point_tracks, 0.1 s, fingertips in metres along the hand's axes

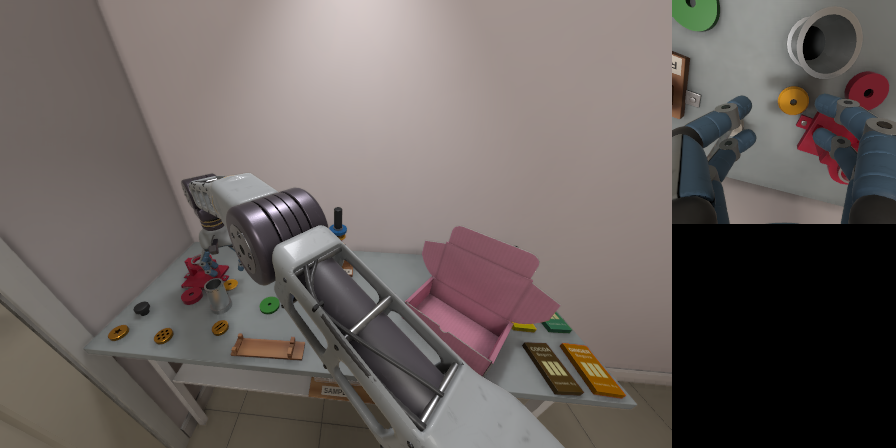R -336 129 707, -1 84 53, -94 16 -28, 57, tips 19 -37 147, 18 36 146, -18 37 146, -18 -37 147. Base. Camera 1359, 0 -85 -52
0: (216.4, 232.9, 0.643)
1: (239.9, 262.0, 0.718)
2: (213.1, 267.4, 0.696)
3 thumb: (0.019, -0.037, 0.147)
4 index: (0.018, 0.036, 0.146)
5 middle: (-0.018, 0.037, 0.146)
6 ring: (-0.018, -0.037, 0.147)
base: (0.000, 0.000, 0.000)

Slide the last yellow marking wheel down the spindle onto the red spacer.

0: (215.0, 241.3, 0.659)
1: (238.3, 268.1, 0.737)
2: (212.1, 276.3, 0.706)
4 index: (0.018, 0.037, 0.146)
5 middle: (-0.018, 0.036, 0.146)
